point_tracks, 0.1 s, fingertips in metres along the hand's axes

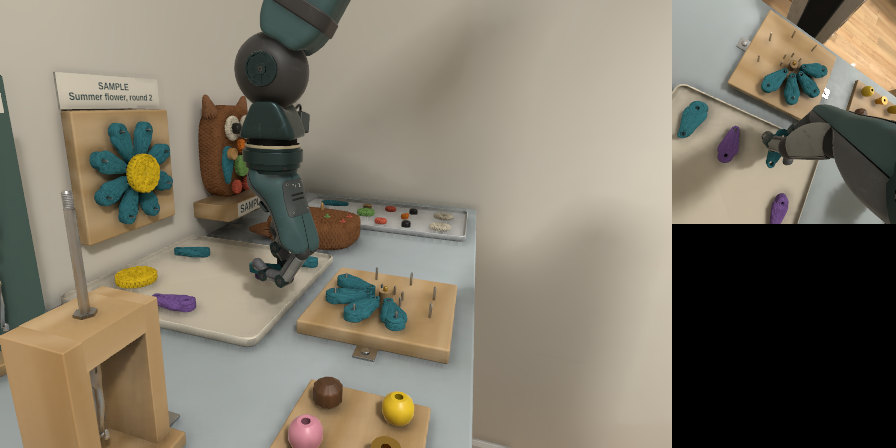R -92 56 530, -52 65 55, 63 73 -26, 0, tips 46 54 116, 21 42 63, 5 42 110. Base. Camera 259, 3 -96 -29
0: (307.8, 203.2, 0.464)
1: (257.3, 261.6, 0.533)
2: (266.6, 273.5, 0.527)
3 thumb: (0.046, 0.054, 0.116)
4 index: (0.021, 0.042, 0.063)
5 middle: (0.005, 0.042, 0.110)
base: (0.000, 0.000, 0.000)

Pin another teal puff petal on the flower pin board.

0: (353.4, 205.0, 0.442)
1: (299.8, 263.4, 0.518)
2: (308.8, 276.2, 0.512)
3 thumb: (0.043, 0.057, 0.115)
4 index: (0.021, 0.041, 0.064)
5 middle: (0.005, 0.040, 0.109)
